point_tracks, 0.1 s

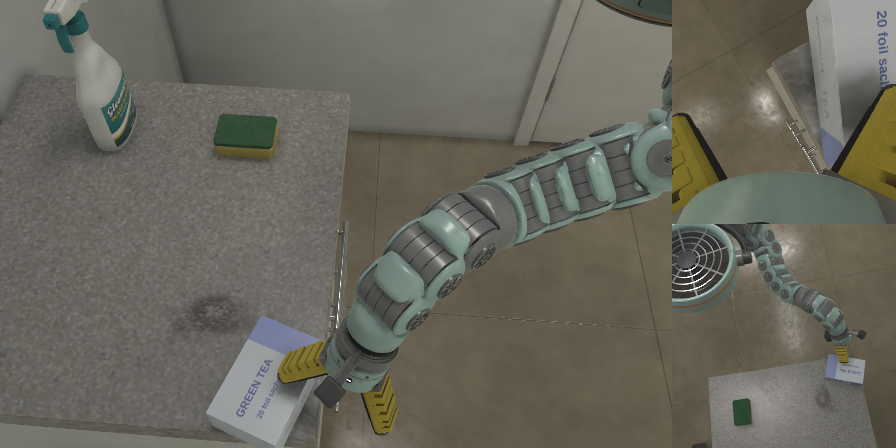R -4 210 778, -34 74 58, -89 -46 6, 87. Camera 1680, 0 -56 -83
0: (369.6, 334.6, 0.709)
1: (371.8, 420.6, 0.775)
2: (292.4, 377.6, 0.782)

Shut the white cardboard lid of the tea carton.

0: (376.5, 318.8, 0.687)
1: (378.1, 408.5, 0.754)
2: (296.3, 364.5, 0.760)
